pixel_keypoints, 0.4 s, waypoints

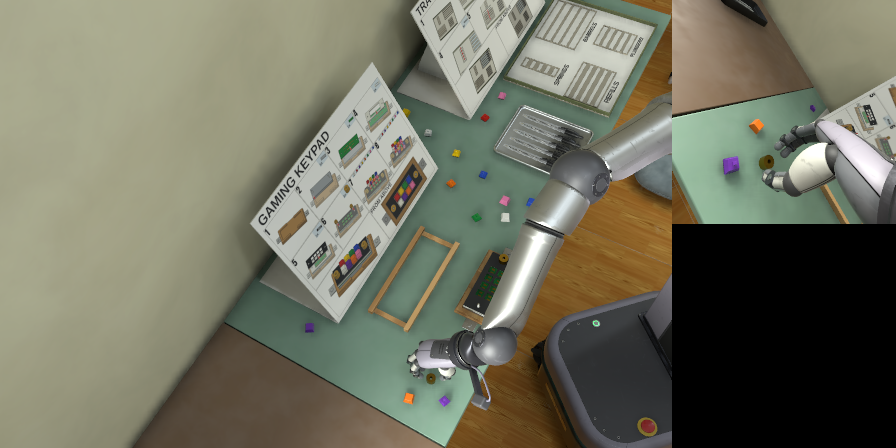R 176 274 1322, 10 52 85, -95 -19 23, 27, tips 13 19 104, 20 59 105, 5 59 105, -8 34 55. Base. Camera 1312, -10 -52 -85

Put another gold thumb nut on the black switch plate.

R595691511606730510584722509t500500500i500501500m500500500r500500500 B500500500
